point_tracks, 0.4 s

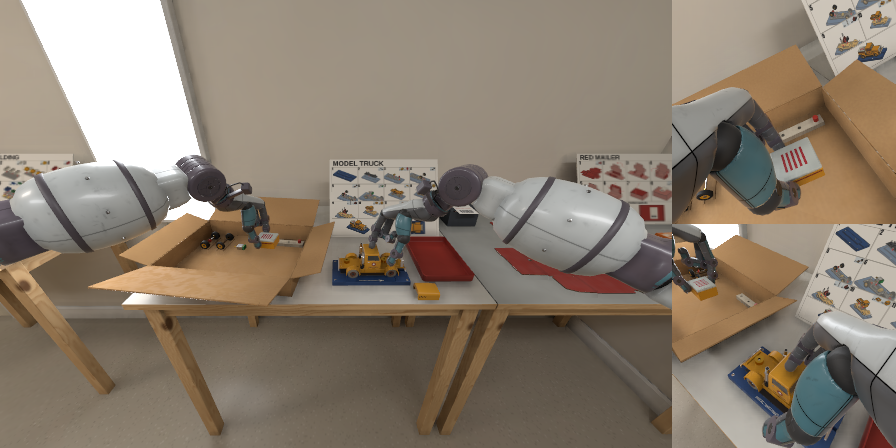R 123 70 633, -37 90 22, -39 -37 85, 46, tips 22 12 153, 21 103 155, 9 54 93. L -226 39 715, 17 88 44, -12 46 -88, 24, tips 21 -27 153, 22 -88 155, 9 -55 79. Base. Head 0 28. Camera 472, 0 -88 -47
0: (400.3, 208.1, 0.606)
1: (388.0, 255.1, 0.605)
2: (374.5, 243.7, 0.661)
3: (0.022, 0.012, 0.153)
4: (0.021, 0.103, 0.155)
5: (0.009, 0.054, 0.093)
10: (247.2, 199.2, 0.663)
11: (257.6, 239.7, 0.696)
12: (263.4, 232.3, 0.734)
13: (0.021, -0.027, 0.153)
14: (0.022, -0.088, 0.155)
15: (0.009, -0.055, 0.079)
base: (0.000, 0.000, 0.000)
head: (-0.001, 0.488)

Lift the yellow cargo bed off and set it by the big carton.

0: (399.3, 210.3, 0.612)
1: (388.0, 257.2, 0.608)
2: (374.1, 245.8, 0.666)
3: (0.021, 0.012, 0.153)
4: (0.020, 0.108, 0.155)
5: (0.009, 0.054, 0.092)
10: (250.3, 219.4, 0.694)
11: (261.1, 255.8, 0.734)
12: (264.7, 250.6, 0.759)
13: (0.024, -0.049, 0.148)
14: (0.026, -0.064, 0.149)
15: (0.009, -0.056, 0.078)
